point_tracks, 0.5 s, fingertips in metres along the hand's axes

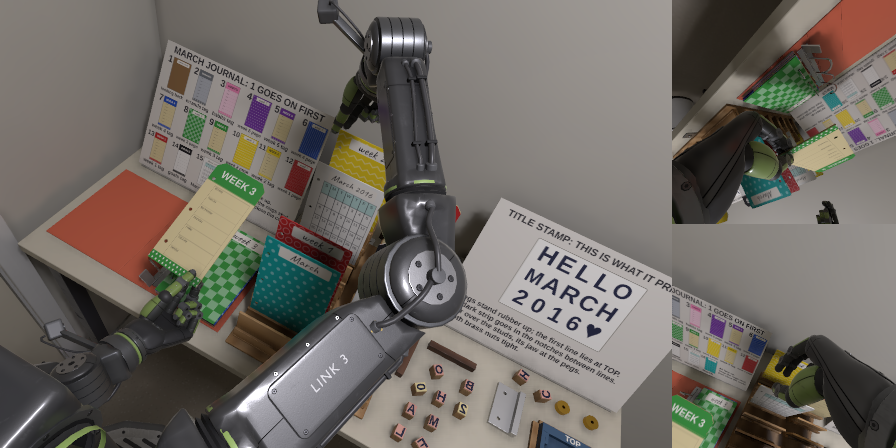R 10 -173 746, -48 57 67, 40 -54 74, 15, tips 15 32 125, 24 62 126, 6 63 125, -10 41 65, -22 38 59. L -247 92 749, 53 -80 27, -8 -37 -93, 0, tips 15 -40 123, 24 -50 125, 7 -51 124, -10 -42 56, -22 -42 51. Base. Camera 824, 19 -61 -77
0: (379.2, 64.4, 0.665)
1: (336.4, 125.2, 0.733)
2: (344.6, 117.6, 0.759)
3 thumb: (0.015, 0.032, 0.125)
4 index: (0.024, 0.062, 0.126)
5 middle: (0.006, 0.063, 0.125)
6 ring: (-0.010, 0.041, 0.065)
7 little: (-0.022, 0.038, 0.059)
10: (145.0, 338.2, 0.716)
11: (188.3, 275.4, 0.739)
12: (192.8, 278.4, 0.758)
13 thumb: (0.015, -0.040, 0.123)
14 index: (0.024, -0.050, 0.125)
15 middle: (0.007, -0.051, 0.124)
16 ring: (-0.010, -0.042, 0.056)
17 little: (-0.022, -0.042, 0.051)
base: (0.000, 0.000, 0.000)

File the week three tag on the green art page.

0: (410.1, 83.3, 0.730)
1: (371.5, 133.5, 0.813)
2: (379.3, 124.0, 0.835)
4 index: (0.024, 0.062, 0.125)
5 middle: (0.006, 0.062, 0.125)
6 ring: (-0.010, 0.040, 0.066)
7 little: (-0.021, 0.039, 0.059)
10: (147.1, 340.8, 0.722)
11: (192.8, 282.4, 0.782)
12: (195.5, 288.2, 0.797)
13 thumb: (0.020, -0.073, 0.105)
14 index: (0.018, -0.032, 0.117)
15 middle: (0.004, -0.036, 0.115)
17 little: (-0.021, -0.041, 0.051)
